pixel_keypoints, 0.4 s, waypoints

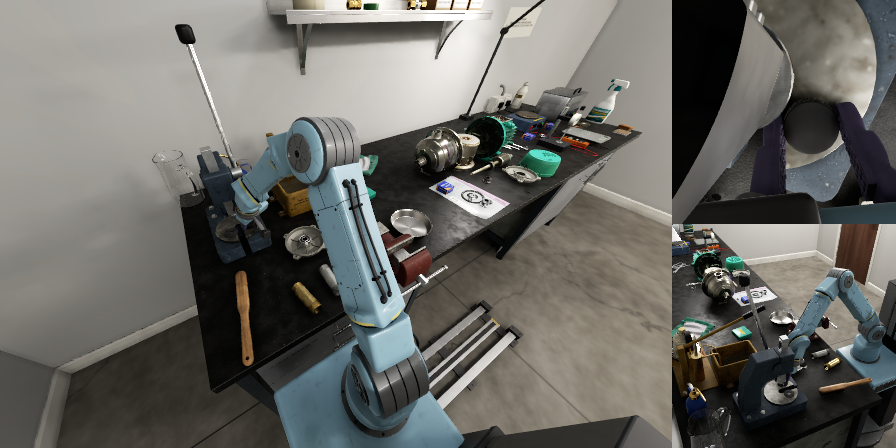R -309 5 761, -40 49 77, 48 -61 63, 35. Camera 1506, 0 -73 -69

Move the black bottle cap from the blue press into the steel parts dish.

R414469485406505491415493483
